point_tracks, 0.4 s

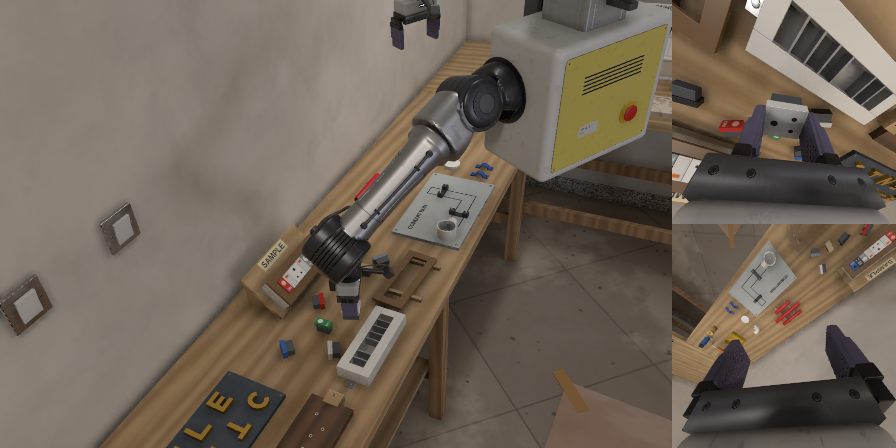R 199 -467 1537, 9 79 60, -86 36 -35, 94. L 38 204 1567, 9 79 60, -12 61 -79, 44. Base. Camera 1208, -9 -79 -60
0: (414.0, -12.5, 1.464)
1: (433.0, 30.8, 1.556)
2: (395.7, 42.5, 1.517)
10: (346.5, 267.7, 1.495)
11: (348.8, 311.9, 1.542)
12: (351.2, 294.2, 1.592)
base: (0.000, 0.000, 0.000)

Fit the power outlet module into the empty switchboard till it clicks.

0: (414.0, -12.4, 1.464)
1: (433.0, 30.8, 1.556)
2: (395.7, 42.6, 1.517)
10: (351.4, 274.0, 1.468)
11: (357.1, 317.0, 1.519)
12: (352.6, 302.4, 1.561)
